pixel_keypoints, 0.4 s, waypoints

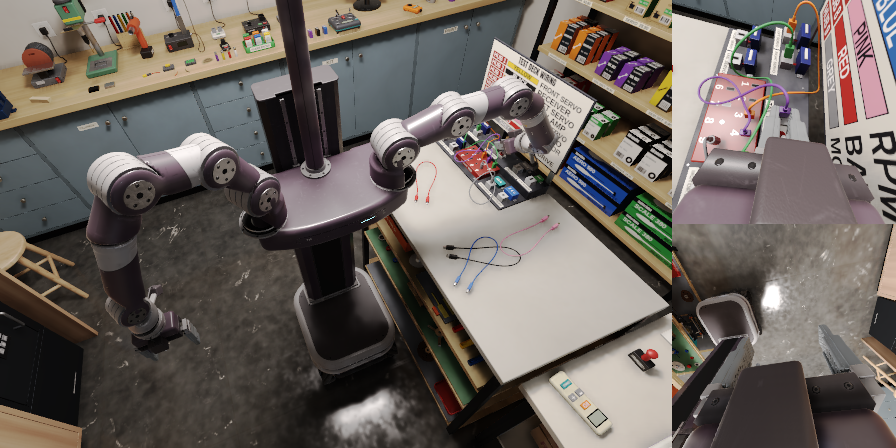R -404 306 897, 8 62 78, -93 33 -17, 94. L 610 -294 1319, -14 -18 97, 94 -34 7, 15. Base. Camera 978, -8 -63 -78

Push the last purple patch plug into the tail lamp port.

R317652500362667500317693500 L682378506663379505659381506 B500500500
